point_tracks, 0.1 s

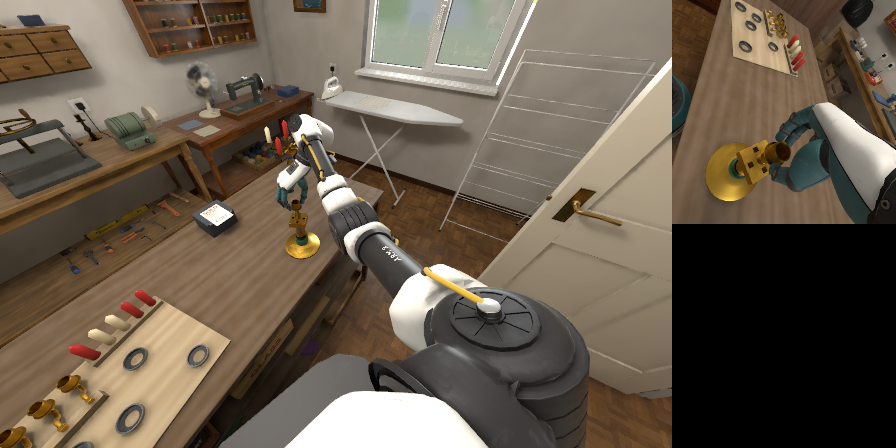R -132 -68 730, 0 70 72, -85 37 -37, 30, tips 14 24 124, 24 69 125, 6 70 126, -10 40 66, -22 39 59. Base. Head -37 46. Camera 696, 0 -69 -72
0: (289.1, 170.3, 0.644)
1: (301.4, 199.5, 0.740)
2: (287.2, 204.8, 0.721)
3: (0.014, 0.024, 0.124)
4: (0.024, 0.069, 0.125)
5: (0.006, 0.070, 0.126)
6: (-0.010, 0.040, 0.066)
7: (-0.022, 0.039, 0.059)
base: (0.000, 0.000, 0.000)
head: (-0.653, 0.800)

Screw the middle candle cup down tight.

0: (289.3, 171.5, 0.647)
1: (300.7, 200.8, 0.741)
2: (288.3, 205.4, 0.725)
3: (0.015, 0.028, 0.124)
4: (0.024, 0.064, 0.125)
5: (0.007, 0.064, 0.125)
7: (-0.021, 0.039, 0.059)
head: (-0.652, 0.800)
